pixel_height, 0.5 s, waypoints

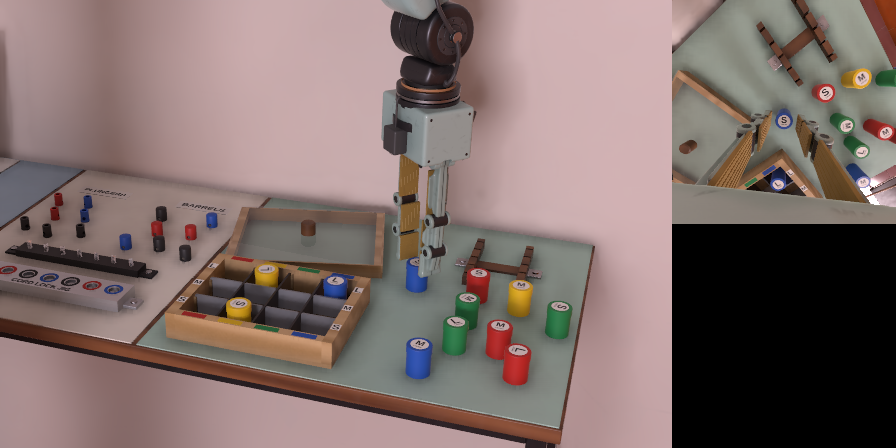R 136 678 1321, 0 100 0, 46 0 -89, 50. Base. Camera 740, 1 43 90, 100 -2 0

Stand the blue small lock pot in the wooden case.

R418251061501500499481 B500500500
